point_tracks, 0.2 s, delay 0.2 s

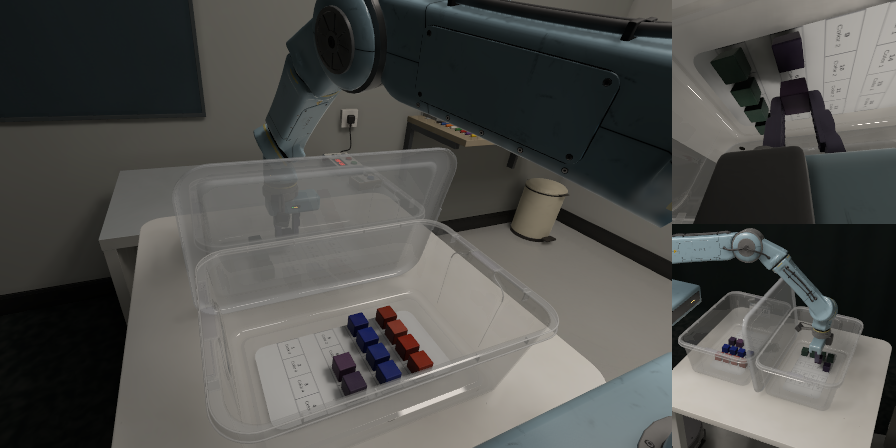R -116 19 734, -7 86 51, 92 -14 36, 25. Base. Camera 441, 6 -87 -49
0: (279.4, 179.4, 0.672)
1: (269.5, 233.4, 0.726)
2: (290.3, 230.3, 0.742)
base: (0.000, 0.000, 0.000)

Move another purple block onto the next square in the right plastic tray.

0: (280.7, 191.5, 0.685)
1: (276.1, 242.9, 0.742)
2: (285.3, 241.4, 0.750)
